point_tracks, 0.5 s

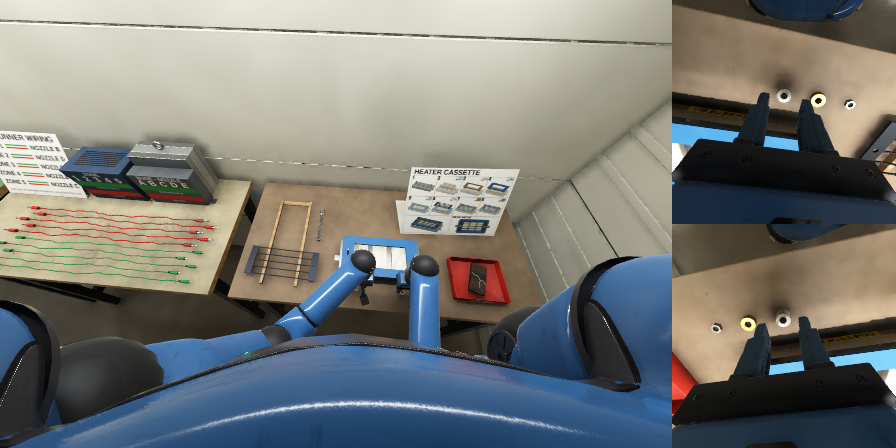R 257 245 840, 0 53 85, -100 -7 5, 36. L 79 230 846, 0 53 85, -100 -8 5, 36. Base. Camera 893, 0 -53 -85
0: (412.9, 278.0, 0.738)
1: (411.1, 288.9, 0.838)
2: (396.1, 287.6, 0.841)
10: (358.8, 273.1, 0.744)
11: (348.5, 283.2, 0.848)
12: (363.3, 284.5, 0.845)
base: (0.000, 0.000, 0.000)

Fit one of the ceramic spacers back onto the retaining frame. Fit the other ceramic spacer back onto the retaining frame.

0: (410.7, 281.2, 0.763)
1: (409.2, 291.5, 0.863)
2: (394.6, 290.3, 0.866)
10: (358.2, 276.6, 0.770)
11: (348.3, 286.0, 0.873)
12: (362.6, 287.3, 0.871)
